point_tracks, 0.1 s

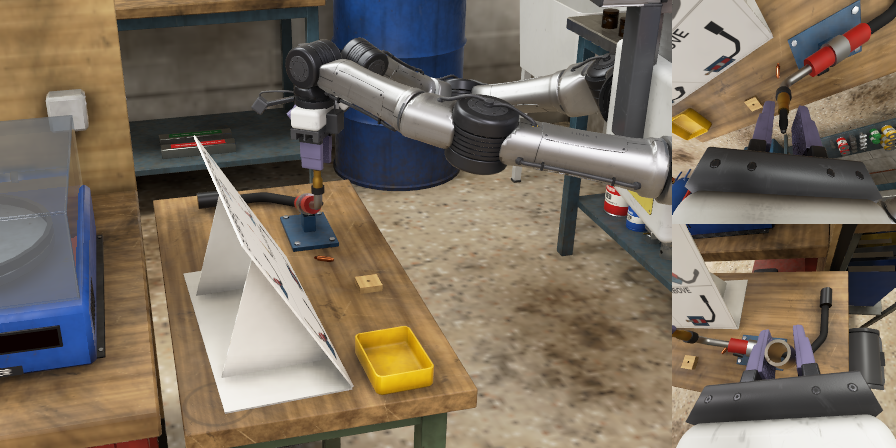R -70 -204 1822, -73 68 -8, -45 -39 80, 24. L -34 -116 1649, 1 89 45, 39 -42 82, 25. Base. Camera 829, -1 -90 -45
0: (343.8, 78.2, 1.831)
1: (304.2, 122.5, 1.804)
2: (294.7, 115.7, 1.840)
10: (314.0, 93.0, 1.595)
11: (320.7, 153.1, 1.667)
12: (310.4, 162.1, 1.631)
base: (0.000, 0.000, 0.000)

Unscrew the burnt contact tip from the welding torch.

0: (343.9, 78.1, 1.831)
1: (301.6, 120.4, 1.814)
2: (297.3, 117.4, 1.830)
10: (314.1, 95.7, 1.596)
11: (320.0, 156.3, 1.665)
12: (311.3, 164.0, 1.634)
